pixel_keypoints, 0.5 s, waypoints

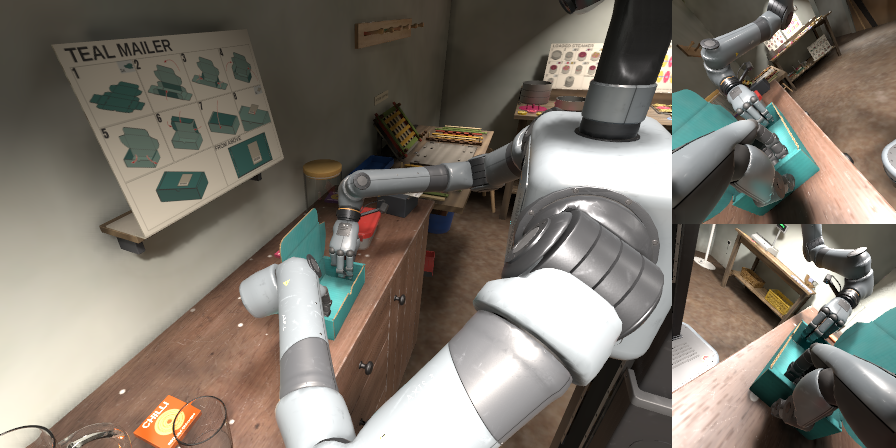R 33 128 982, 2 90 43, -30 42 -86, 3, tips 17 33 124, 24 53 124, 6 52 122, -14 44 56. L -41 214 807, 10 80 59, -41 57 -71, 12, tips 17 -38 122, 25 -66 124, 6 -65 124, -14 -42 57. Base. Camera 626, -4 -87 -49

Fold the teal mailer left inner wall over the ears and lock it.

R511510501513569497510573504t505529488i499482491m500486491r500499501 L472587498477653500481643490t504474488i499514495m500512495r500501501 B500500500
